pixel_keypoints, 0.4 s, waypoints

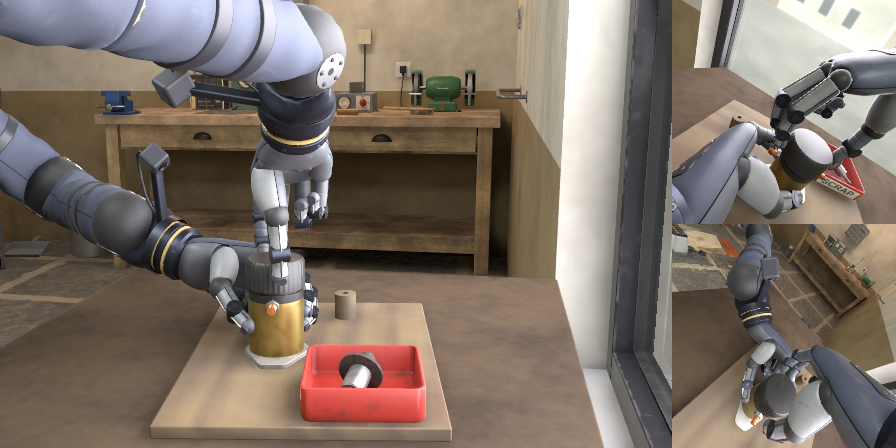R -58 34 764, 1 98 20, -16 -20 97, 67, tips 15 6 124, 24 88 125, 6 87 125, -10 40 66, -22 39 60. L -57 92 782, 42 59 -69, -88 10 -46, 44, tips 15 -13 124, 24 -71 125, 6 -72 126, -10 -43 56, -22 -42 51. Base. Camera 294, -1 -98 -20

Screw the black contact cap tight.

R434366501478559528401543477t500500500i500500500m500500500r500500500l500500500 L402527500419642505465631496t503465491i498516496m500517494r500501500l501500500 B500500500
